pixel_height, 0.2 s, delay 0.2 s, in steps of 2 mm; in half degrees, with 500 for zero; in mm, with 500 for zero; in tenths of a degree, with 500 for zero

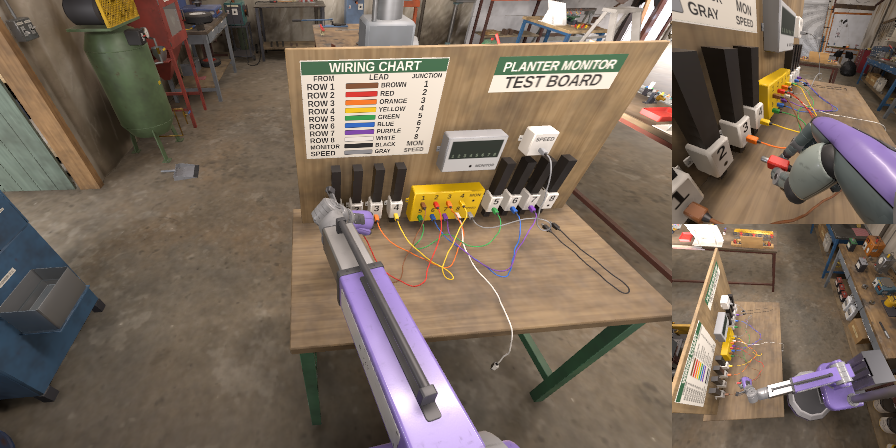R 79 691 758, -3 84 54, 100 -1 8, 0, tips 17 38 121, 16 62 122, 7 33 70, -8 29 64, -17 31 57. Base. Camera 1692, 0 67 74, 100 0 0

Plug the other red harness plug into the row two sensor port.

R357224468500505490500t505531482i506468485m500500500r500500499l501501501
